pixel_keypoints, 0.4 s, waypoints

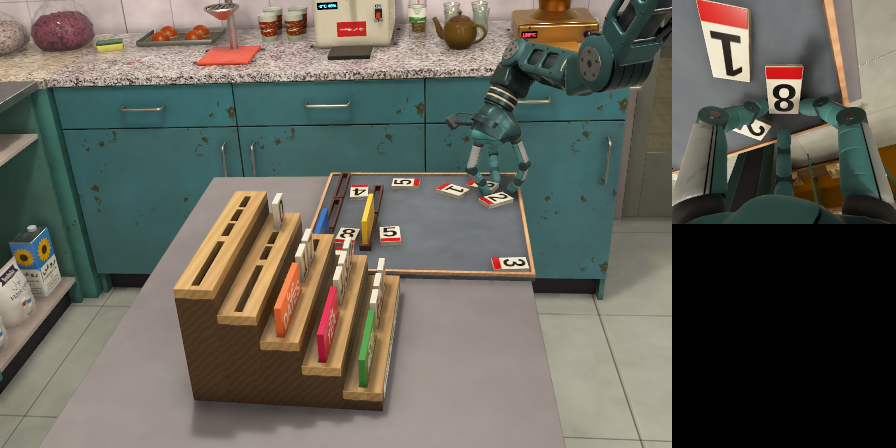R 318 -80 1463, 13 90 41, 89 -29 35, 42, tips 0 -30 152, 25 15 152, -25 14 152. Base. Camera 644, -6 -89 -46

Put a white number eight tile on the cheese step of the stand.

R657352500652443502669435498t500504499i495497499m506497499 B500500500
